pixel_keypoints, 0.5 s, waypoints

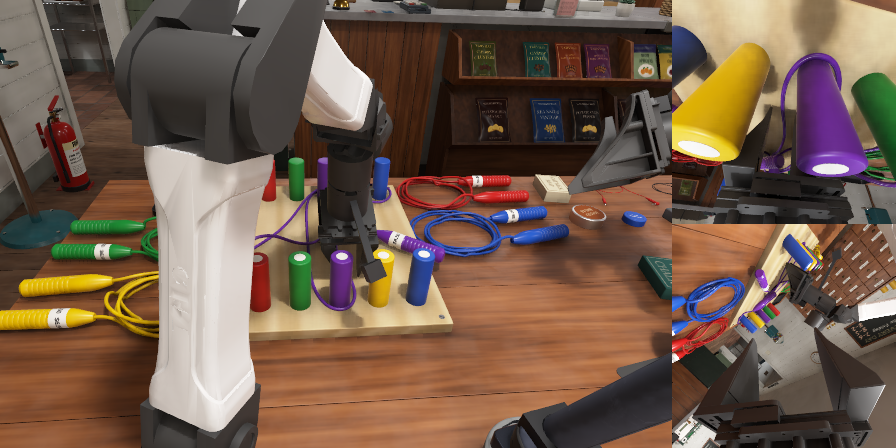R 339 -53 580, -94 19 28, -29 -4 -95, 75. L 17 69 637, -2 67 74, -100 4 -7, 30. Camera 416, 4 -84 -54

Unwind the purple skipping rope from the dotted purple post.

L513486499501568500514568498
